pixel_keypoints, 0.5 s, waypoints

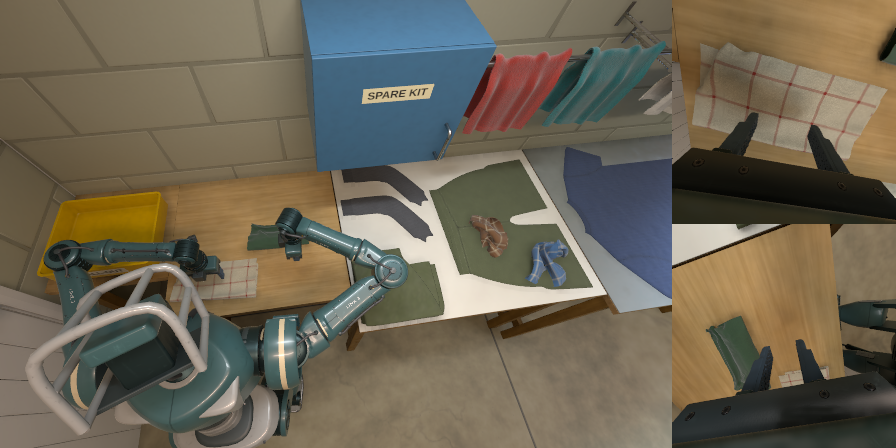R -133 94 1006, -3 49 87, 10 87 -48, 33. L -439 183 1053, -4 49 87, 99 -9 9, 70. Base. Camera 1080, 2 -49 -87

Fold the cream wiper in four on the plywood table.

R456516500459532498460550502 L367564544390580539365584541 B500500500
